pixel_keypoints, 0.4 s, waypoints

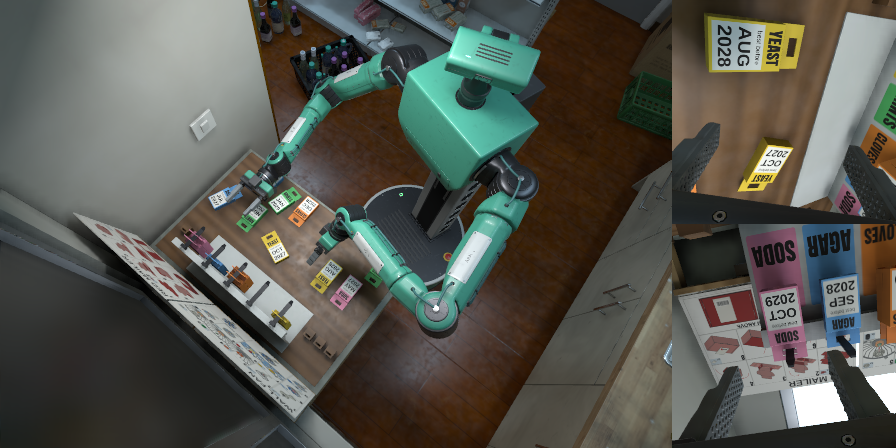R -332 -62 1384, -63 72 -29, 78 59 -22, 70. L -50 94 1344, -45 55 71, -56 45 -70, 102. Base. Camera 1441, 1 -36 -93

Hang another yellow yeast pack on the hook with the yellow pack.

R425435500 L506549491485585520507548497 B500500500
